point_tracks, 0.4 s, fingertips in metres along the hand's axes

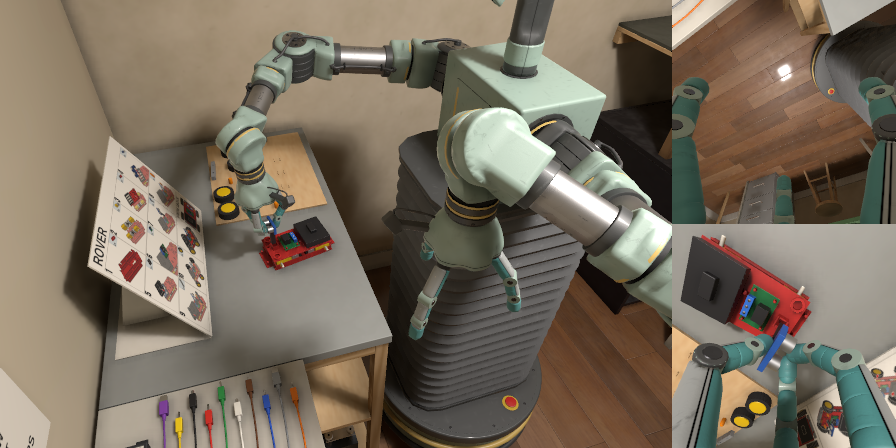R -159 5 1079, 10 69 71, -89 39 -25, 11, tips 0 -20 147, 6 8 142, -6 8 142. L 160 96 655, 2 74 67, -29 -64 72, 142, tips 0 82 147, 71 -41 147, -71 -41 147. Base. Camera 825, -2 -74 -67
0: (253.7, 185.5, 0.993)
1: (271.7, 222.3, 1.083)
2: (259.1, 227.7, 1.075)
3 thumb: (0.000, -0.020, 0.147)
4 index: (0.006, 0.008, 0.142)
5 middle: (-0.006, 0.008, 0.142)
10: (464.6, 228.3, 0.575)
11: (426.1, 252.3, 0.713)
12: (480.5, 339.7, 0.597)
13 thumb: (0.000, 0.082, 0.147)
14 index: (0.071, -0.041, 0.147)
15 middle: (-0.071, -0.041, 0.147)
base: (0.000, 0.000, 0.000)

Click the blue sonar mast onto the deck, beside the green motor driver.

0: (252.2, 190.5, 0.997)
1: (270.0, 226.3, 1.087)
2: (262.0, 230.0, 1.083)
3 thumb: (0.000, -0.004, 0.139)
4 index: (-0.001, 0.000, 0.136)
5 middle: (0.000, 0.000, 0.137)
10: (464.8, 228.1, 0.575)
11: (426.2, 252.3, 0.713)
12: (480.6, 339.6, 0.597)
